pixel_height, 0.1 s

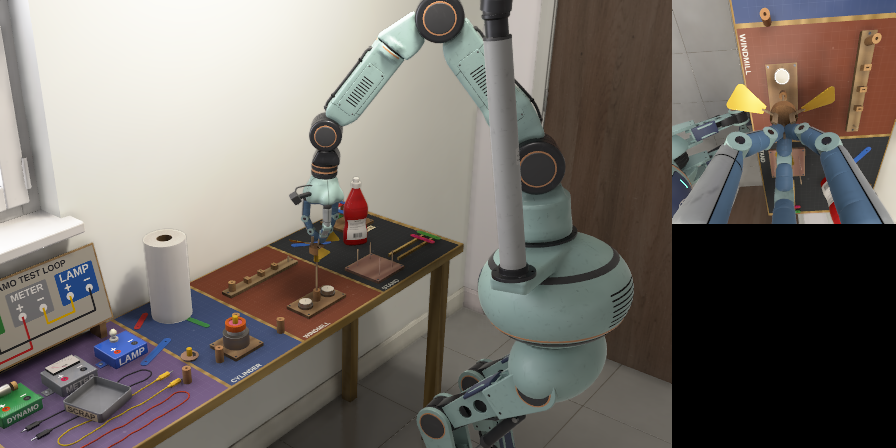R -32 845 1754, -5 100 -3, -28 2 96, 0, tips 0 -8 147, 7 4 147, -6 4 146. Camera 1021, 0 42 91, 100 0 0

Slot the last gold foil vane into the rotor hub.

R320237169499501501501t500505498i493493495m502499499
